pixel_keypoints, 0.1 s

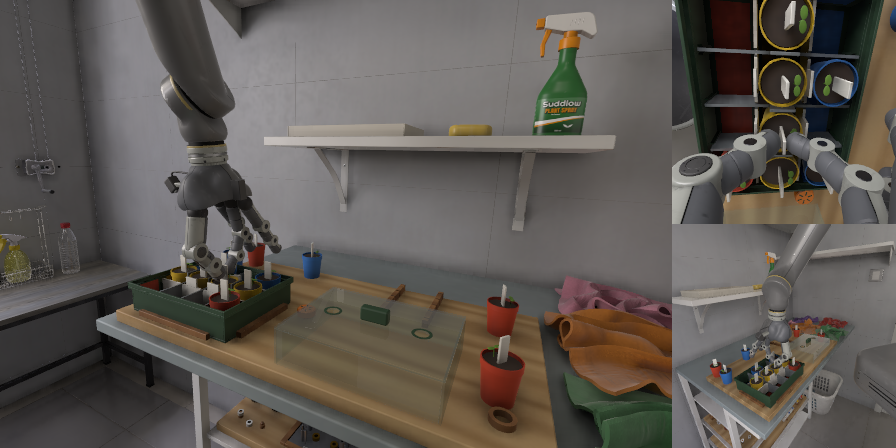R -195 70 587, 3 95 30, 47 -28 84, 4, tips 0 -15 176, 30 100 175, 0 12 178, -30 107 171. Base. Camera 294, 3 -98 -19

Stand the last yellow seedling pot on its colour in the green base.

R378458500381563493395553507t500496500i500513492m500506500r500508494 B500500500
